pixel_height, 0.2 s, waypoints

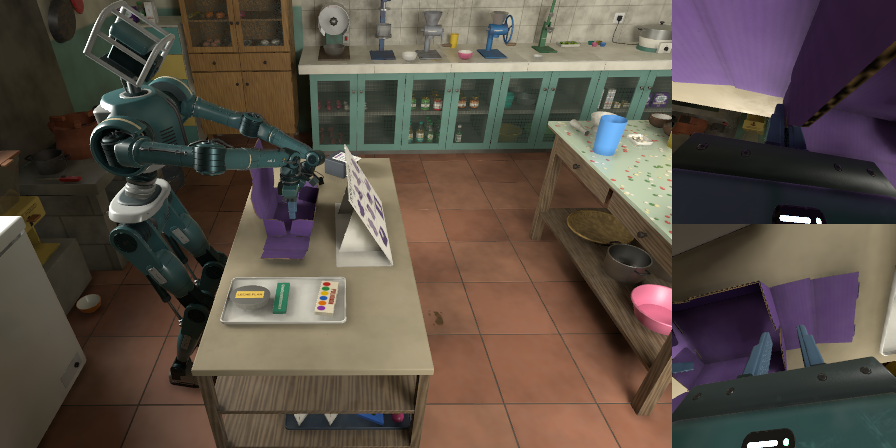R -164 855 1367, 0 100 0, -4 0 -100, 36. L -222 932 1629, -63 78 3, -4 0 -100, 2. Base. Camera 980, -1 55 83, 100 1 0

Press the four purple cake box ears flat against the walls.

R294222069500500500496 L283194040501499506501 B500500500
